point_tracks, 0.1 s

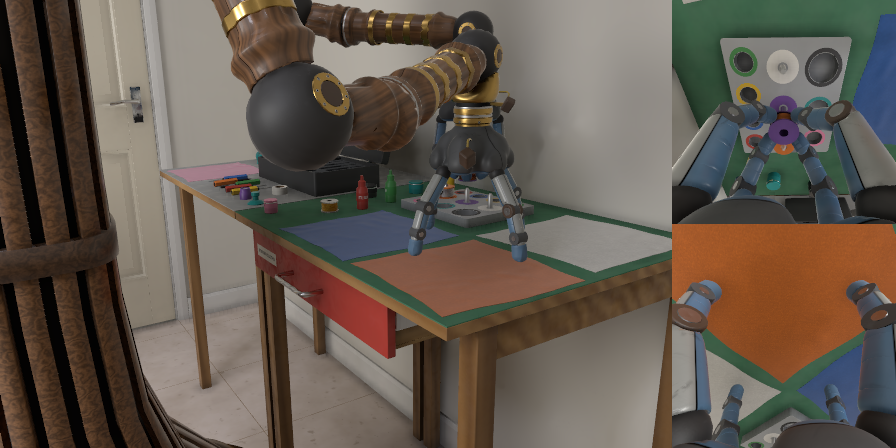R 221 17 973, 3 97 26, -48 -21 85, 195, tips 0 -110 179, 109 0 179, 0 109 179, -109 0 179. L 281 -113 1257, 2 97 26, -27 25 -93, 33, tips 0 26 178, 27 0 178, 0 -27 178, -26 0 179. Base. Camera 1134, -3 -97 -26
0: (470.6, 161.2, 0.942)
1: (517.2, 249.5, 0.882)
2: (428.2, 219.7, 1.064)
3: (0.000, -0.110, 0.179)
4: (0.109, 0.000, 0.179)
5: (0.000, 0.109, 0.179)
6: (-0.109, 0.000, 0.179)
10: (468.7, 112.9, 1.226)
11: (465.9, 172.1, 1.232)
12: (467.5, 167.8, 1.281)
13: (0.000, 0.026, 0.178)
14: (0.027, 0.000, 0.178)
15: (0.000, -0.027, 0.178)
16: (-0.026, 0.000, 0.179)
base: (0.000, 0.000, 0.000)

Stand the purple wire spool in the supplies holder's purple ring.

0: (470.1, 161.0, 0.942)
1: (516.9, 249.2, 0.882)
2: (427.9, 219.6, 1.065)
10: (468.1, 117.3, 1.229)
11: (466.1, 175.7, 1.242)
12: (467.3, 172.4, 1.277)
13: (0.000, 0.017, 0.173)
14: (0.013, 0.001, 0.171)
15: (0.000, -0.013, 0.172)
16: (-0.011, 0.001, 0.172)
